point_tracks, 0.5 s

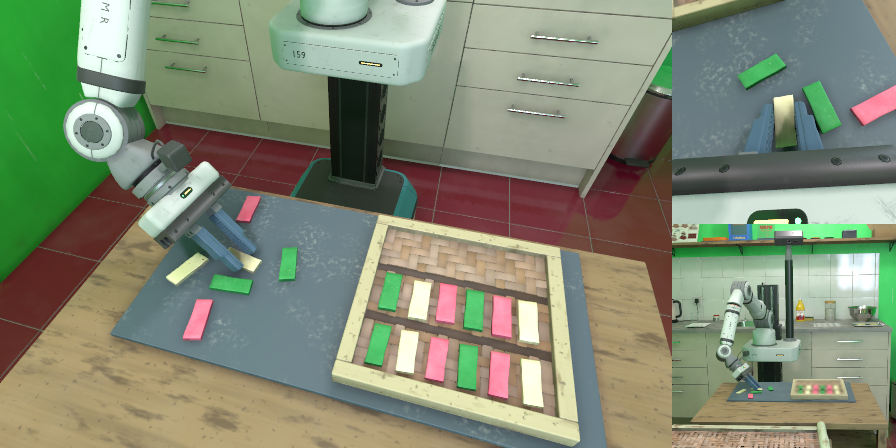R -131 41 562, 65 70 29, -46 67 -58, 21. Camera 1242, -2 -68 -73
0: (171.3, 189.8, 0.527)
1: (247.7, 242.7, 0.574)
2: (229.7, 264.3, 0.550)

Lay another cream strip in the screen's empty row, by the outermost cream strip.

0: (195.2, 159.1, 0.498)
1: (269.4, 224.5, 0.537)
2: (249.9, 243.2, 0.517)
